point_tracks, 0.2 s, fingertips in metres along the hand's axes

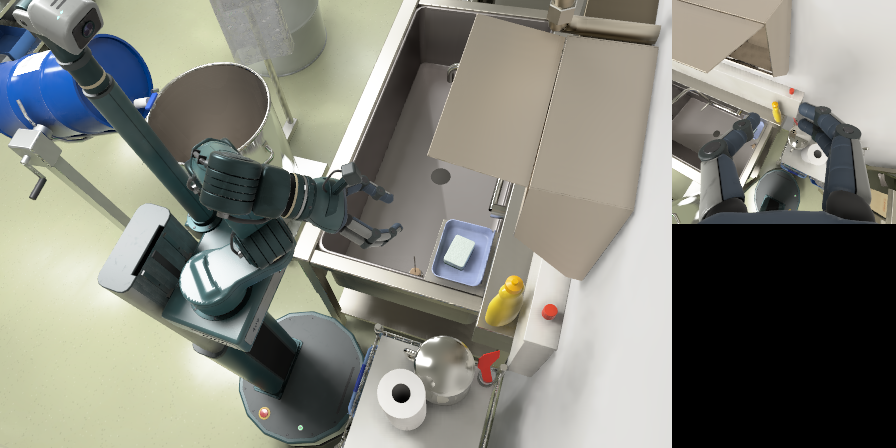R 73 -10 717, 88 17 43, 7 87 -49, 39, tips 0 -32 122, 10 21 123, -10 21 123. Camera 1366, -16 -45 -88
0: (309.6, 199.1, 0.665)
1: (384.4, 198.2, 0.731)
2: (389.4, 234.0, 0.702)
3 thumb: (0.000, -0.032, 0.122)
4 index: (0.010, 0.021, 0.123)
5 middle: (-0.010, 0.021, 0.123)

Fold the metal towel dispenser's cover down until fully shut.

0: (323.9, 160.9, 0.666)
1: (399.9, 168.0, 0.725)
2: (403.3, 194.3, 0.702)
3 thumb: (0.000, -0.020, 0.122)
4 index: (0.010, 0.018, 0.123)
5 middle: (-0.010, 0.018, 0.123)
